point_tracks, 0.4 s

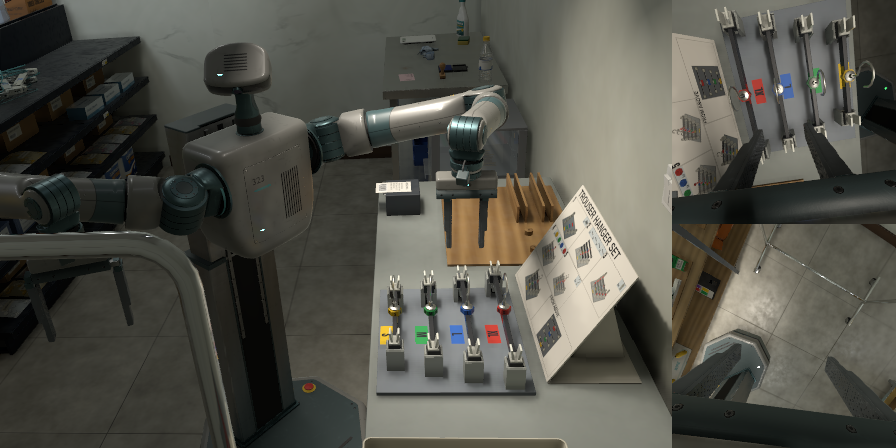R -454 187 1204, 7 88 47, -96 18 -20, 128. L 293 39 1478, 8 88 47, -99 1 14, 60. Base. Camera 974, -8 -88 -47
0: (72.7, 269.0, 1.149)
1: (130.7, 315.6, 1.219)
2: (47.7, 332.8, 1.190)
10: (464.9, 192.5, 1.422)
11: (446.1, 240.4, 1.484)
12: (482.1, 240.1, 1.473)
base: (0.000, 0.000, 0.000)

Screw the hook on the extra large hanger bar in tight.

done
